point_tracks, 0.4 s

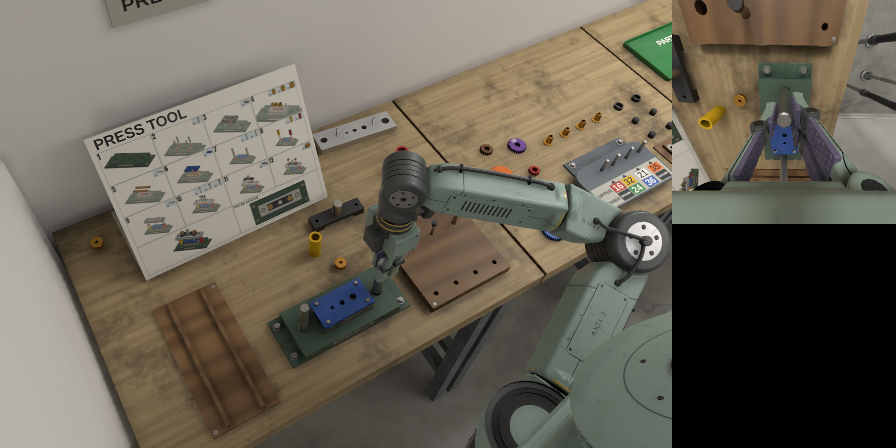R 86 75 1116, -7 57 82, 52 72 -46, 17. Base. Camera 1931, 6 -57 -82
0: (391.1, 227.1, 1.017)
1: (376.3, 256.3, 1.124)
2: (387.6, 271.7, 1.107)
base: (0.000, 0.000, 0.000)

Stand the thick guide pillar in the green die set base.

0: (390.7, 230.4, 1.025)
1: (378.5, 262.6, 1.128)
2: (384.5, 270.8, 1.119)
